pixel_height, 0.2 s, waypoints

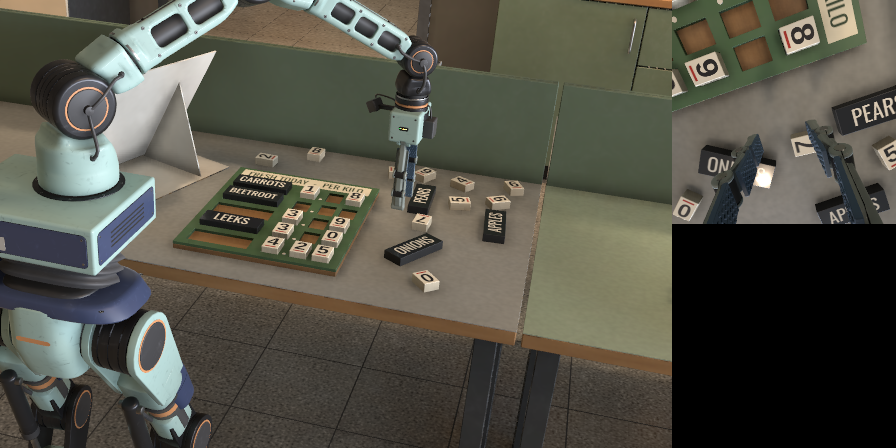R 178 770 1693, 0 100 0, 31 0 95, 58. Base. Camera 850, 3 45 89, 100 -6 0

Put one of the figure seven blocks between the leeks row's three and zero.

R423201055501502499500 B499500500
